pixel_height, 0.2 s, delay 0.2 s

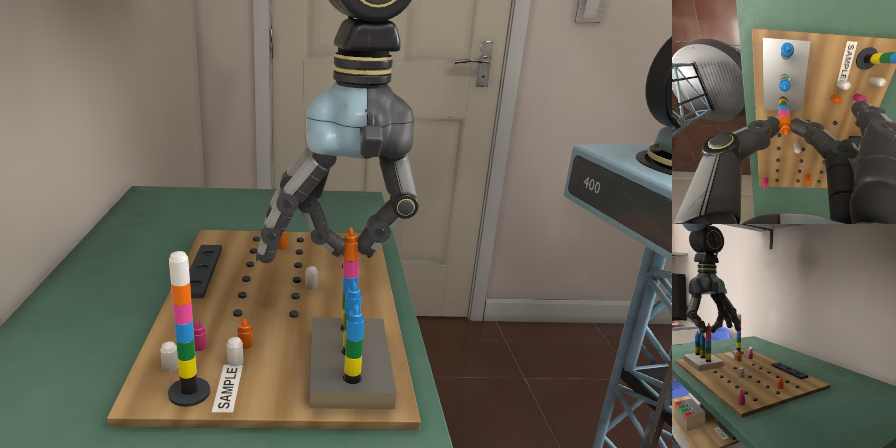R 28 270 603, -1 100 -1, -100 -1 -3, 11, tips 0 -17 174, 30 96 175, 0 17 177, -30 97 175. Camera 425, 1 39 92, 100 -3 0

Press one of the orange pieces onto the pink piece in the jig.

R352246145500500500489t500530484i500499500m500453471r500498501
